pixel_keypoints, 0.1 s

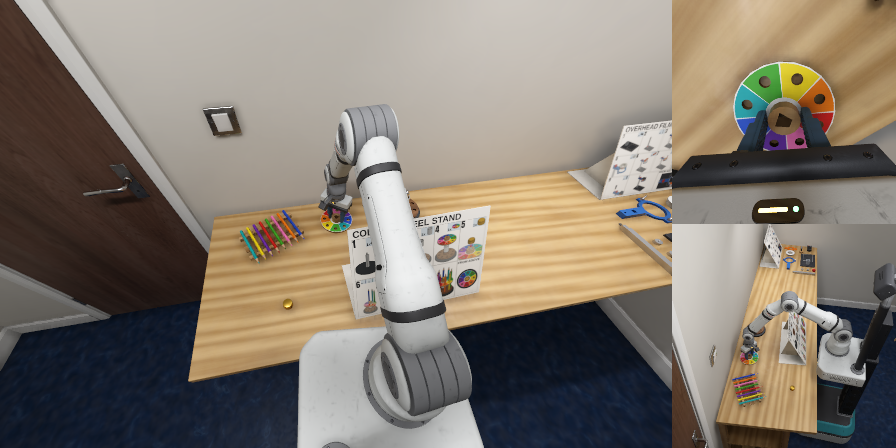R 2 -27 996, 0 63 78, -90 -34 28, 41. Base. Camera 784, 0 -62 -78

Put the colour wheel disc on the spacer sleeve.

R499457500504491502494486498 B500500500
